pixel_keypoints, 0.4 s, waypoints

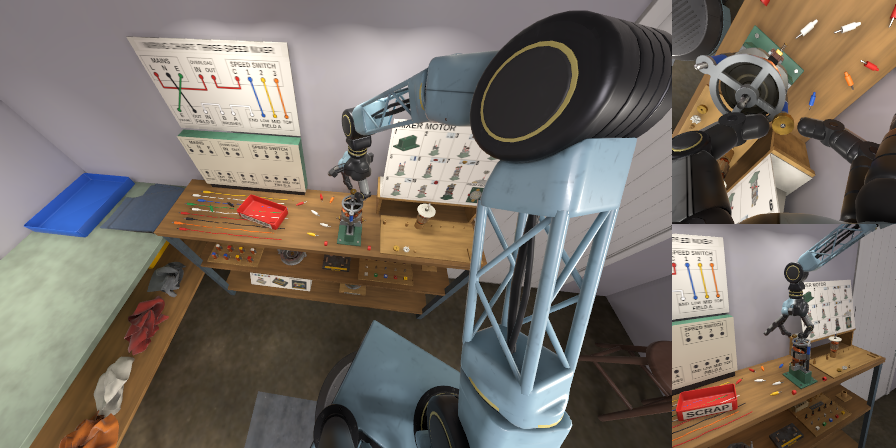R 66 -120 848, 0 59 81, -50 -70 51, 30, tips 0 -28 157, 30 125 157, 0 25 160, -30 124 157. Camera 805, 0 -58 -81

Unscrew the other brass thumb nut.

R519414500519456504514446496t500505499i500500500m500495499r500501499
